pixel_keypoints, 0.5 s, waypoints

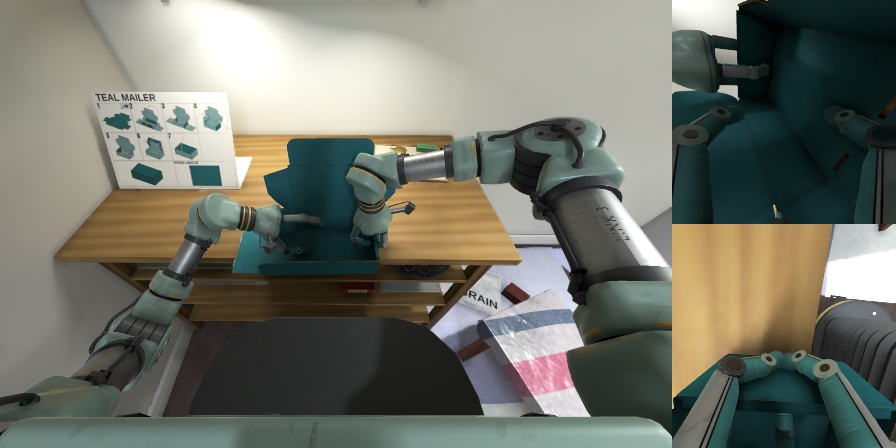R 107 51 664, 17 63 76, -41 74 -53, 3, tips 0 -8 144, 2 1 143, -15 9 139. L -75 13 659, 85 16 51, -24 96 11, 99, tips 0 58 146, 50 -29 147, -50 -28 147. Base. Head 0 50. Camera 568, 0 -64 -76

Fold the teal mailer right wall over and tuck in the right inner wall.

R534491527539524528534539518t500522484i471484473m513492494 L419492521460540486467466521t500530494i500500500m500499500 B500500500
